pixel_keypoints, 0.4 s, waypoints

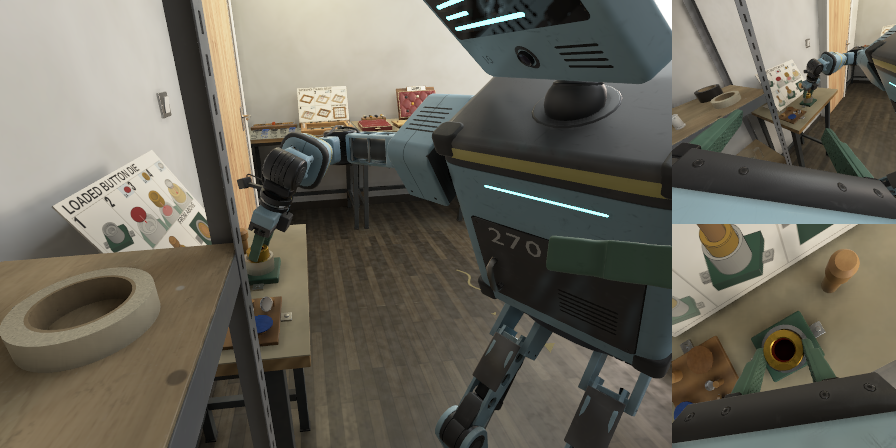R -176 59 838, -35 82 45, 21 -40 89, 50. L 180 25 260, -73 -8 68, 67 10 73, 110. Base. Camera 449, -5 -91 -40

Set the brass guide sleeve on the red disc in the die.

R437471500416549493430524506 L926603500 B500500500
